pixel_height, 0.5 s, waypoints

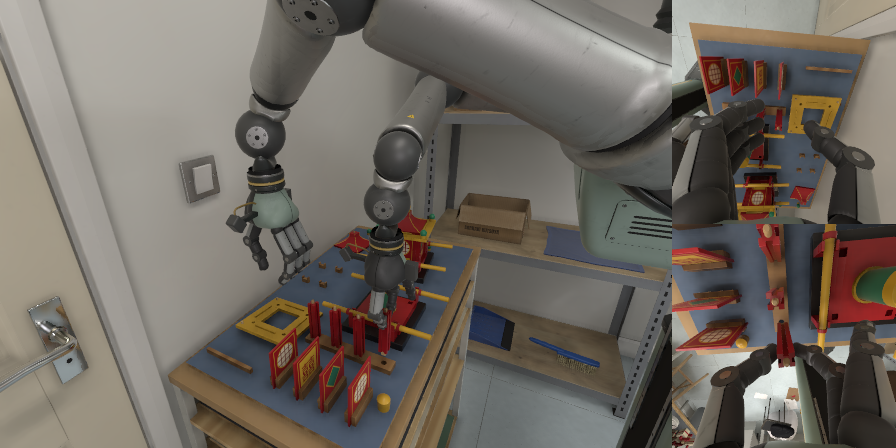R 74 425 543, 0 100 1, 51 0 86, 10, tips 0 -13 144, 23 85 143, 0 15 146, -23 89 140. L -121 307 548, 0 100 0, -86 0 50, 45, tips 0 32 145, 23 -30 147, 0 -30 147, -23 -30 147. Base. Camera 556, -2 39 92, 100 5 0

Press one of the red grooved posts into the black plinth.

R395277173502500499490t500527485i500503498m500460473r500494503 L276265249500500500501t500499500i500500500m500500500r500500500 B500500500
